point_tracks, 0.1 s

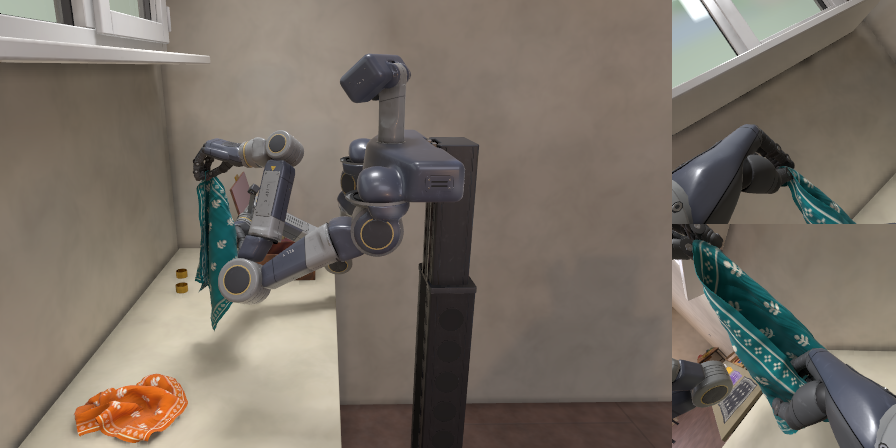R -262 79 1317, 35 58 -74, -92 8 -37, 15, tips 15 33 123, 21 63 125, 4 63 125, -12 59 122, -28 61 109. L -314 -120 1245, -61 63 48, 71 70 -1, 0, tips 15 -42 125, 22 -52 126, 6 -47 124, -12 -47 122, -28 -49 109. Base. Camera 1542, 0 -96 -29
0: (223.7, 226.2, 1.405)
1: (239.2, 253.1, 1.323)
2: (225.7, 254.5, 1.310)
3: (0.015, 0.033, 0.123)
4: (0.021, 0.063, 0.125)
5: (0.004, 0.063, 0.125)
6: (-0.012, 0.059, 0.122)
7: (-0.028, 0.061, 0.109)
10: (230.5, 138.5, 1.187)
11: (207.8, 176.4, 1.244)
12: (202.0, 170.6, 1.245)
13: (0.015, -0.042, 0.125)
14: (0.022, -0.052, 0.126)
15: (0.006, -0.047, 0.124)
16: (-0.012, -0.047, 0.122)
17: (-0.028, -0.049, 0.109)
base: (0.000, 0.000, 0.000)

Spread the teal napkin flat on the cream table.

0: (221.8, 229.1, 1.410)
1: (239.4, 255.9, 1.332)
2: (225.6, 257.5, 1.317)
3: (0.015, 0.032, 0.123)
6: (-0.012, 0.058, 0.122)
7: (-0.028, 0.060, 0.109)
10: (230.5, 138.5, 1.187)
11: (207.8, 176.4, 1.244)
12: (201.9, 170.6, 1.245)
13: (0.021, -0.083, 0.101)
14: (0.019, -0.027, 0.113)
15: (0.005, -0.037, 0.118)
